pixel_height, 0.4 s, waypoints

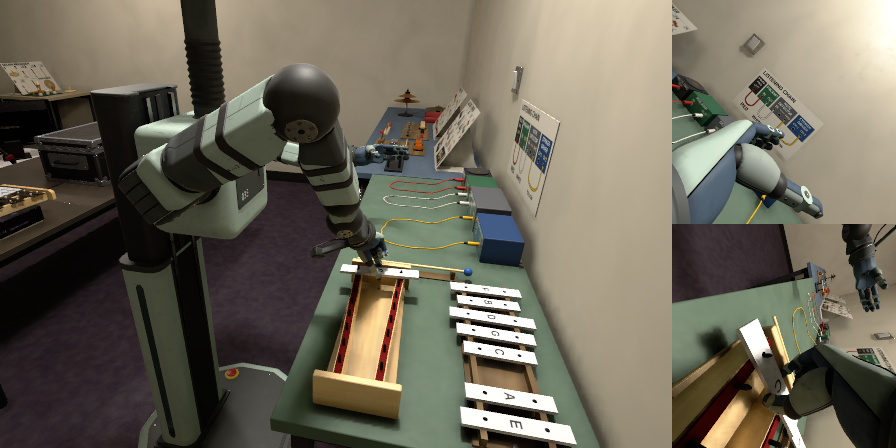R 105 464 750, 42 91 -8, 21 -2 98, 14, tips 13 21 105, 13 59 105, 5 37 56, -9 35 49. L 159 280 1061, 52 -15 -84, -84 4 -54, 81, tips 13 10 103, 18 -89 104, 3 -89 105, -11 -90 102. Base. Camera 528, 1 43 91, 100 -2 0

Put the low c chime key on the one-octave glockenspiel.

R378270061500500500486t500506499i501494499m500500500r500500500 B500500500
